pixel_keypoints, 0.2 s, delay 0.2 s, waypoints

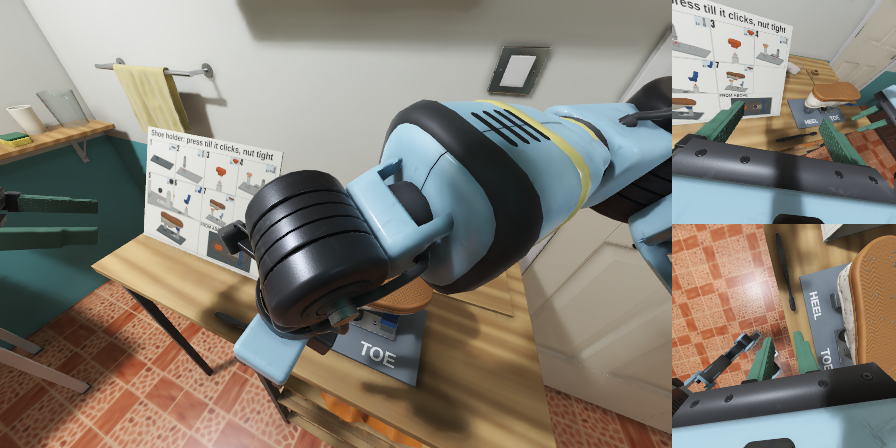R -62 144 300, -24 62 75, 43 -62 66, 28. L -343 -6 326, 70 0 71, 67 36 -65, 105. Base. Camera 466, 0 -77 -64

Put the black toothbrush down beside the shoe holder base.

R465609394440700418463643428 L110491501250520499252472500 B500500500
